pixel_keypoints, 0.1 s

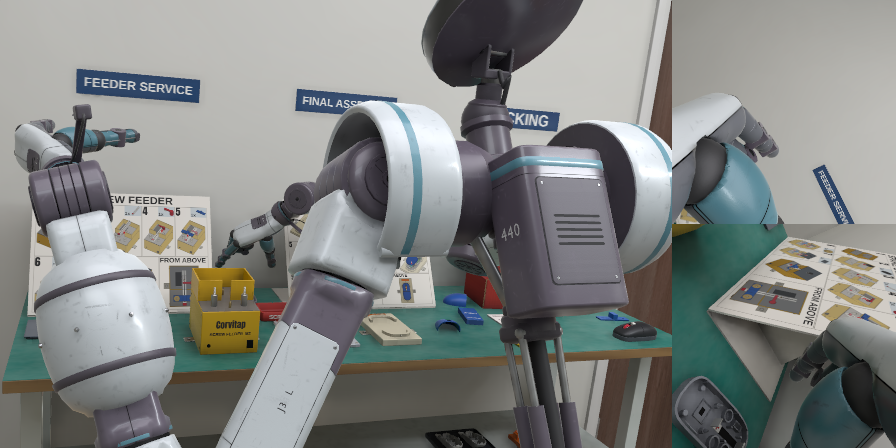R -238 101 1806, -25 68 69, -94 -2 -33, 82, tips 22 -13 152, 21 125 154, 8 54 93. L -381 -141 1047, 22 -33 92, 97 14 -18, 83, tips 21 14 152, 22 -125 154, 8 -54 93. Base. Camera 563, 9 -98 -19

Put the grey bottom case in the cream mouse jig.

R416532505426577503392577505t500509501i500487500m500500500 L202388500281367500220355500t500500500i500496498m500500501 B500500500
